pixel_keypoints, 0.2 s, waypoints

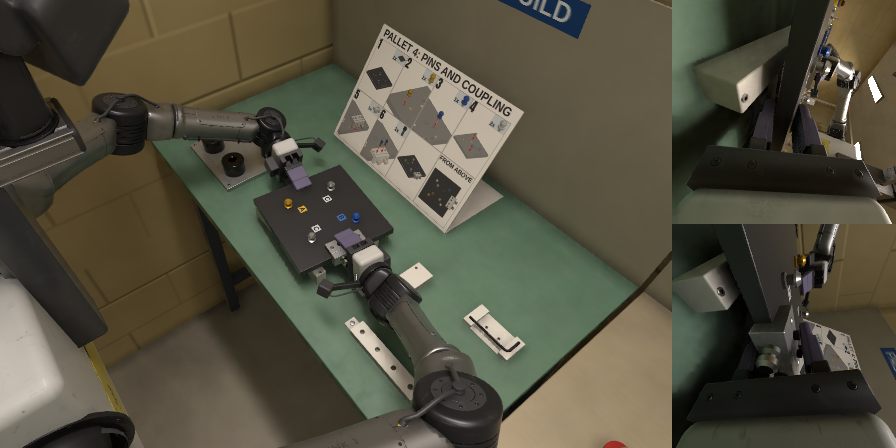R 20 43 996, -50 -54 68, -8 -75 -66, 38. L -78 -83 1107, 48 83 -28, 17 -40 -90, 24. Base. Camera 847, 0 -64 -77

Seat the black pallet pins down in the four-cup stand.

R542570485509520471509509495 L442372493466427494465436475 B500500500
